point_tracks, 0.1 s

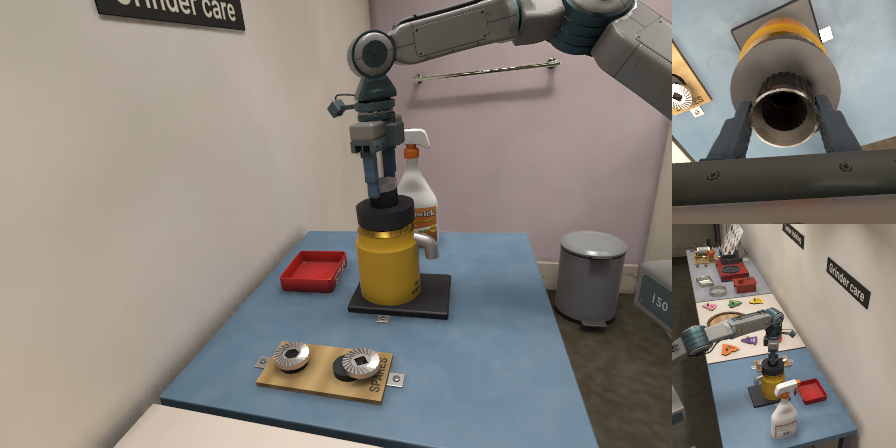R 85 -71 714, 13 93 35, 56 -36 74, 53. Base. Camera 1320, -12 -92 -36
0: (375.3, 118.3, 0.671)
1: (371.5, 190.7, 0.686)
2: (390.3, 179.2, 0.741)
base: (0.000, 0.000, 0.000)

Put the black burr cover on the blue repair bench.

0: (374.8, 113.7, 0.668)
1: (372.4, 185.6, 0.687)
2: (388.8, 175.9, 0.734)
